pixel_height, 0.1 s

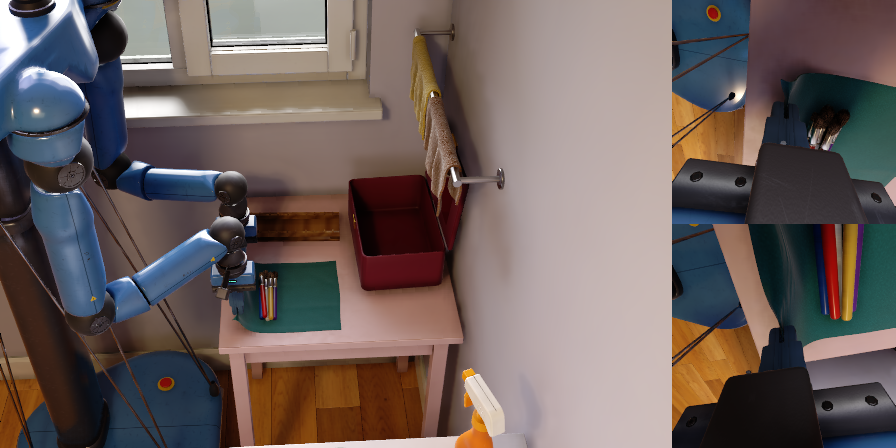R -226 1416 1334, 2 100 0, 100 -2 6, 3. L -233 1415 1489, 2 100 -1, 100 -2 5, 3. Base. Camera 1468, 0 66 75, 100 0 0

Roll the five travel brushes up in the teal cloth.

R243303062500500503499 L244256064500500503497 B500500500
